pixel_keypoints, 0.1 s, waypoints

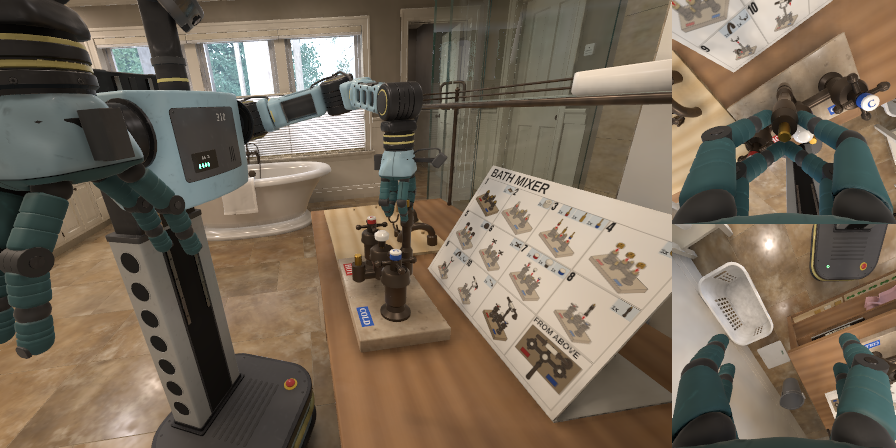R -180 41 243, 7 93 36, 29 -36 89, 112, tips 19 -66 131, 19 66 131, -19 66 131, -19 -66 131. L 132 -24 639, 7 93 36, -43 36 -83, 20, tips 18 18 130, 19 -18 130, -19 -4 125, -19 6 126. Base. Camera 416, -7 -93 -36

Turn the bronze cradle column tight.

R219340500178655500340523500 L567395516560480538572478490t500475488i500536479m500522486r500478486 B500500500
